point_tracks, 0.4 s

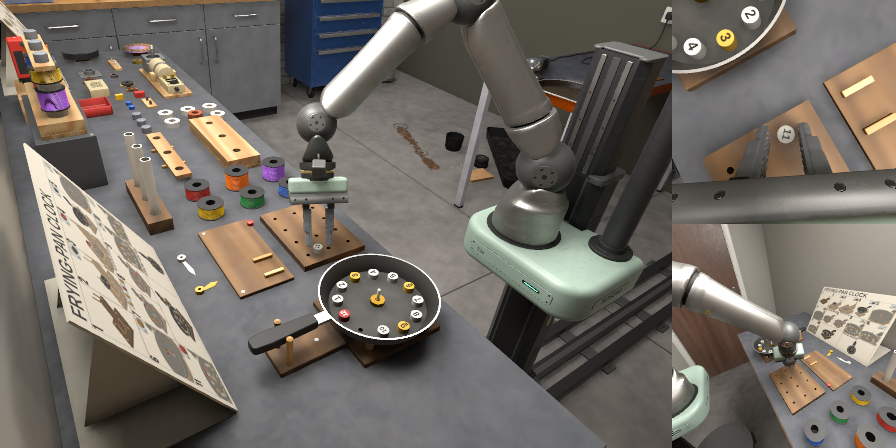R -34 30 918, 1 99 17, -99 4 -15, 29. Camera 600, 6 -82 -57
0: (316.7, 177.3, 0.898)
1: (330.1, 237.9, 0.922)
2: (305.6, 239.0, 0.915)

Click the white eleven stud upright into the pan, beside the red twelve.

0: (327.7, 177.4, 0.877)
1: (330.2, 239.6, 0.909)
2: (307.0, 233.6, 0.920)
